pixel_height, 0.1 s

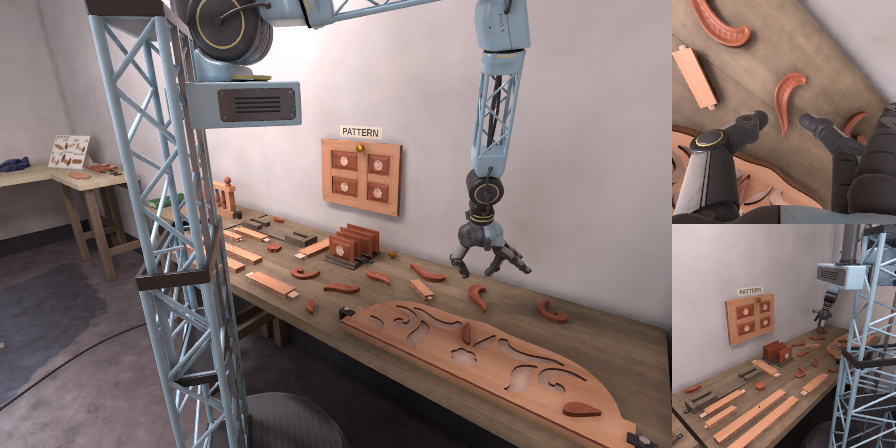R 404 497 924, 13 97 20, 99 -12 -6, 42, tips 0 -34 176, 30 125 157, 0 31 179, -30 125 157. Camera 584, -1 35 94, 100 2 0

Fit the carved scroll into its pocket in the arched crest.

R476273067503518509501t500500500i500500500m500500500r500500500
